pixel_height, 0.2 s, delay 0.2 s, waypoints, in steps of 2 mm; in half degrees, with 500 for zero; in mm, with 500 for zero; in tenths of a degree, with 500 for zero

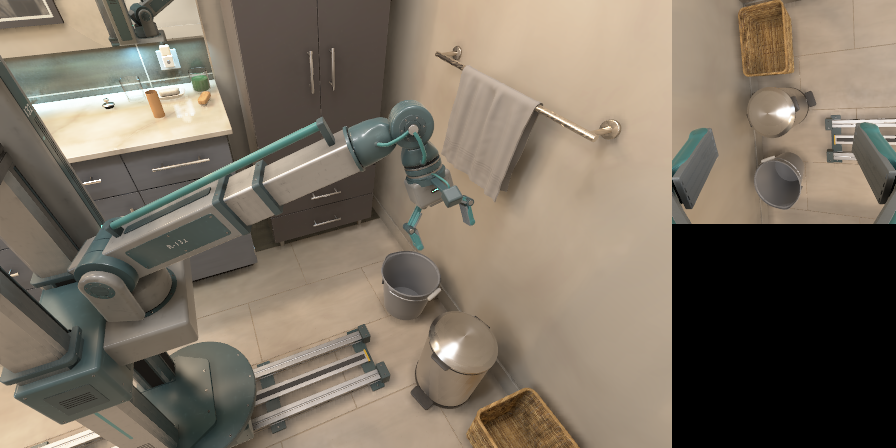R 208 471 463, 38 88 -27, -90 29 -32, 96. Base. Camera 1559, 0 69 73, 100 0 0

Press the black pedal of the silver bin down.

R441244531 B500500500
